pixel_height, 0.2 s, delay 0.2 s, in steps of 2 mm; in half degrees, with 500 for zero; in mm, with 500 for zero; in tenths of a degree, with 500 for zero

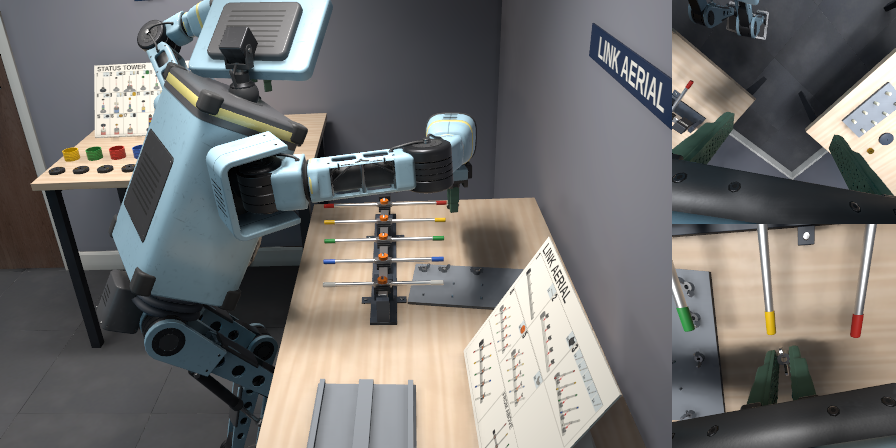R 247 755 1526, 0 100 0, -9 0 100, 14. L -252 492 1869, 0 100 0, -43 0 90, 110. Base. Camera 1628, -3 46 89, 100 7 0

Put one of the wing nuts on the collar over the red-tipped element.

R409194439500474500487 L260081568500500500500 B500500500
